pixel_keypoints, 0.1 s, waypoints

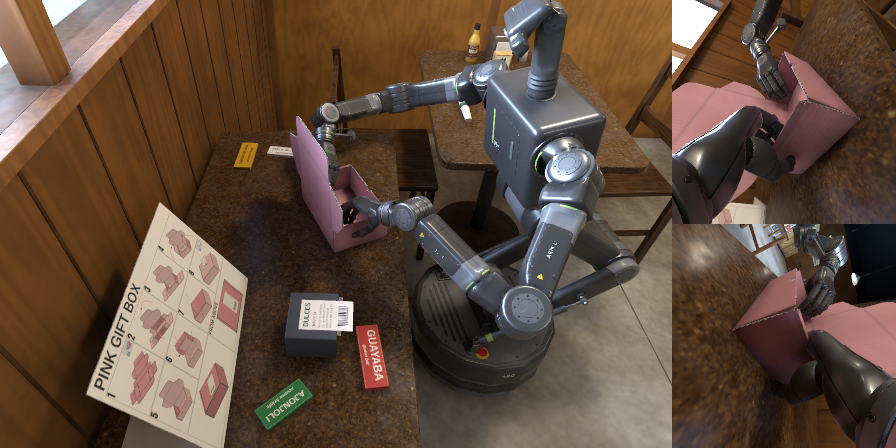R -48 -107 1369, -37 89 27, 43 42 -80, 28, tips 15 25 124, 21 68 125, 4 68 125, -13 70 122, -27 72 109. L 45 10 1195, -54 60 60, 34 80 -49, 26, tips 14 -27 123, 21 -68 124, 4 -69 125, -12 -68 122, -28 -70 110. Base. Camera 899, 0 -72 -70

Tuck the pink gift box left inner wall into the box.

R499393504480443503487452503t500500500i500500500m500500500r500500500l500501500 L542463500519517501512492503t503502500i500498500m500498501r500499500l500499500 B500499500
